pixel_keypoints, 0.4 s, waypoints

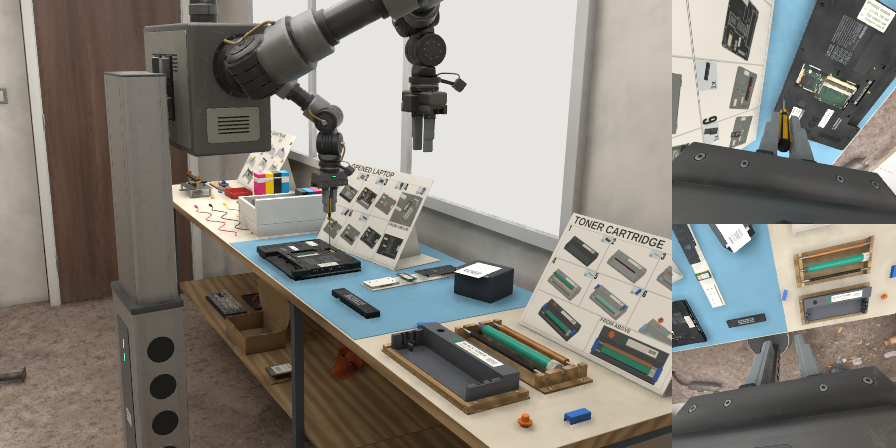R 194 -176 1616, 0 97 24, 48 21 -85, 30. L -21 -50 2300, 0 97 25, -83 13 -55, 14. Base. Camera 1457, 0 -97 -24

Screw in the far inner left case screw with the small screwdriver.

R586301500 L493419500490475501495474498 B500500499
